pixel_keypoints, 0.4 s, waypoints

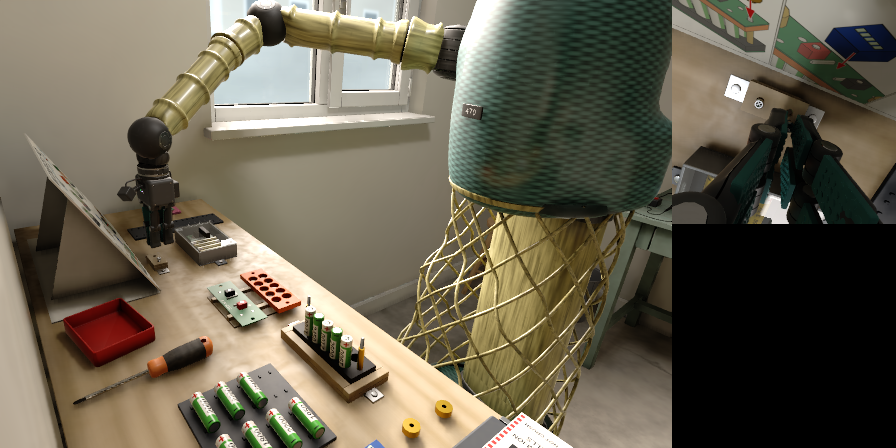R -409 31 984, -7 92 38, -69 -32 65, 7. Base. Camera 484, 6 -92 -38

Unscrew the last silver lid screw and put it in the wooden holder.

R319456504325530506322526501 B500500500
